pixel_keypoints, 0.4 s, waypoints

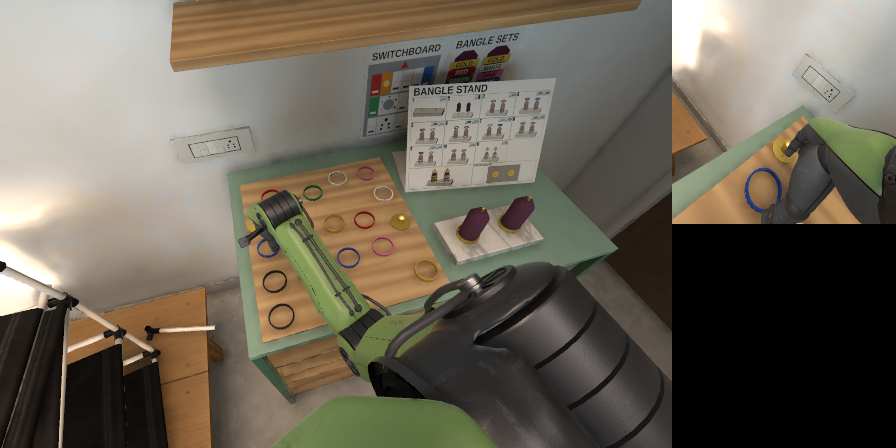R -180 30 783, -1 59 81, -57 -66 48, 51, tips 15 2 124, 14 92 126, 6 44 74, -10 40 66. Base. Head -37 53. Camera 707, 0 -60 -80

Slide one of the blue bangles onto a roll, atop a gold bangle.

R421474507437534504423503509t500500500i500500500m500500500r500500500 B500500500
